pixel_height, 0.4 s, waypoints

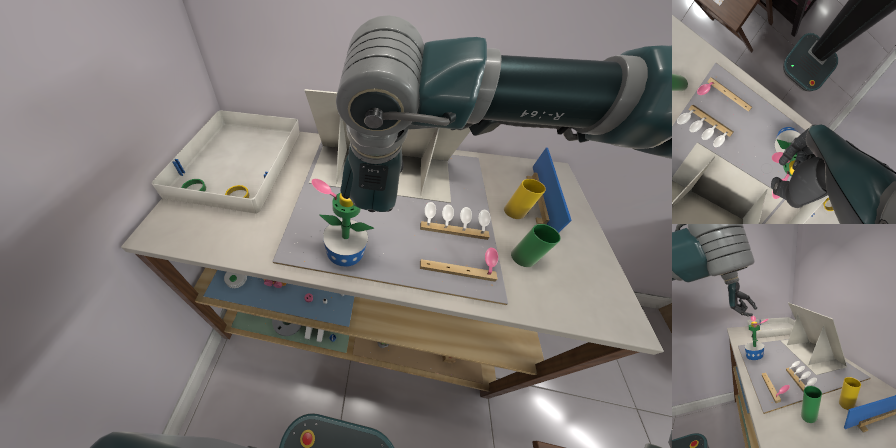R 79 303 342, 19 57 80, -11 82 -56, 9, tips 15 29 124, 16 64 126, 6 44 74, -10 41 66, -21 40 59. Base. Camera 579, 0 78 63, 100 0 0

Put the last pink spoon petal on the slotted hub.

R405189249500447500499t500500501i501500500m500500500r500500500l500500500 B500500500
